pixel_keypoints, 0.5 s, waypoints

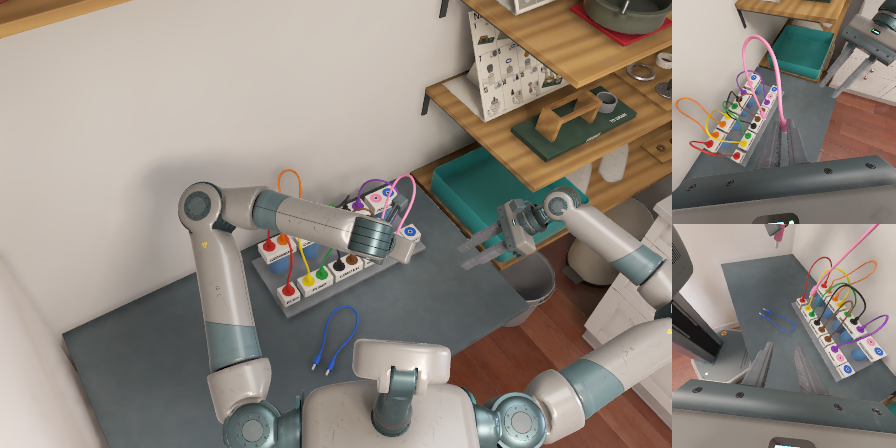R 310 77 1531, -71 47 52, -4 -77 63, 40. L 126 46 1409, 24 8 97, 89 38 -26, 11. Base. Camera 1559, 3 -62 -78

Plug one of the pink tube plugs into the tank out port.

R680463525635507512631481514 L580465512600461505592455505 B500500500
